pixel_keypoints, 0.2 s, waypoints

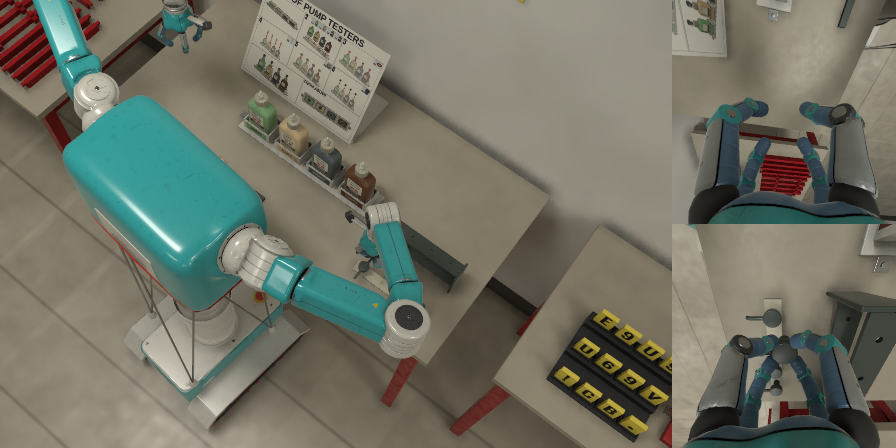R 98 76 1834, -4 41 91, 99 -9 9, 23, tips 0 -17 123, 18 0 123, 0 19 123, -19 0 123. L -400 -480 1882, -6 42 90, 29 87 -39, 50, tips 0 31 123, 31 0 123, 0 -32 123, -32 0 123. Base. Camera 1796, 4 -42 -91

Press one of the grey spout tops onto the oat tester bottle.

R531481497522512497533510497t500511495i489500495m500484493r513500494 L341177500t500500500i500500500m500501500r499500500 B500500500
